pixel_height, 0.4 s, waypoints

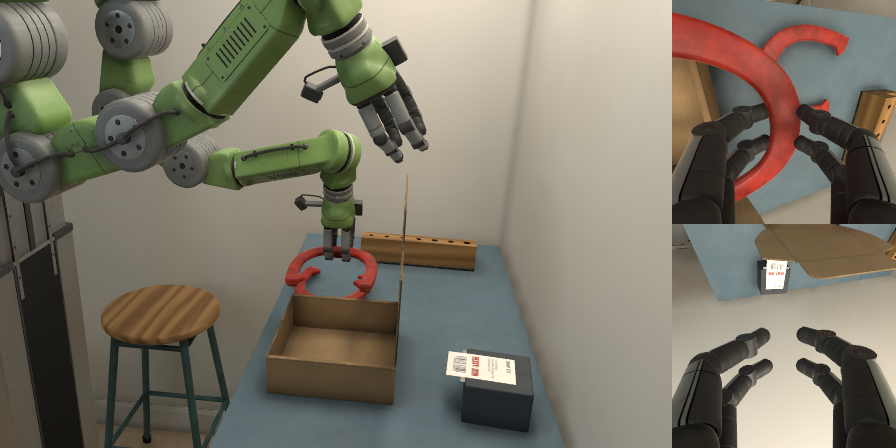R 102 183 835, 53 82 22, 5 -29 96, 25, tips 18 -21 146, 18 21 147, -18 21 147, -18 -21 147. L 23 518 1250, 5 94 34, 14 -35 93, 23, tips 18 19 146, 18 -20 146, -18 -20 146, -18 19 145. Base. Camera 670, 1 35 94, 100 -3 0

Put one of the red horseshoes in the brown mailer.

R406139487500500500501t500500500i500500500m500500500r500500500 L344284138498498501485t500475489i500541472m500541472r501466484 B500500500
